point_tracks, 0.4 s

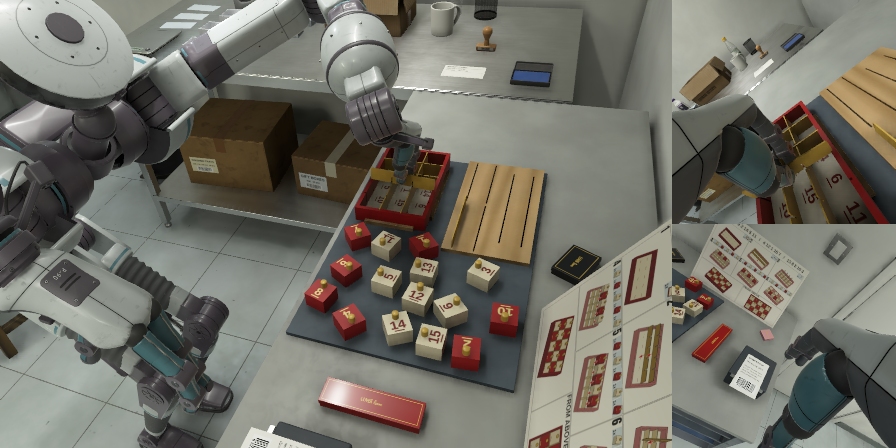R -212 157 590, 8 75 65, 93 18 -33, 119, tips 21 -14 152, 30 130 154, 6 130 155. L 145 -110 1168, 6 68 73, -38 69 -62, 0, tips 22 -47 153, 34 -66 155, 9 -66 154. Base. Camera 765, -9 -76 -65
0: (99.5, 293.5, 0.512)
1: (90.2, 351.1, 0.612)
2: (193.9, 384.9, 0.567)
3: (0.021, -0.014, 0.152)
4: (0.030, 0.130, 0.154)
5: (0.006, 0.130, 0.155)
10: (403.6, 126.7, 1.081)
11: (400.6, 174.9, 1.162)
12: (403.4, 169.0, 1.174)
13: (0.022, -0.047, 0.153)
14: (0.034, -0.066, 0.155)
15: (0.009, -0.066, 0.154)
base: (0.000, 0.000, 0.000)

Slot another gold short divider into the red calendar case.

0: (99.5, 293.8, 0.511)
1: (90.2, 351.3, 0.612)
2: (193.9, 385.1, 0.567)
10: (402.5, 127.2, 1.084)
11: (400.7, 175.6, 1.164)
12: (403.0, 169.7, 1.176)
13: (0.022, -0.053, 0.152)
14: (0.033, -0.063, 0.153)
15: (0.008, -0.062, 0.152)
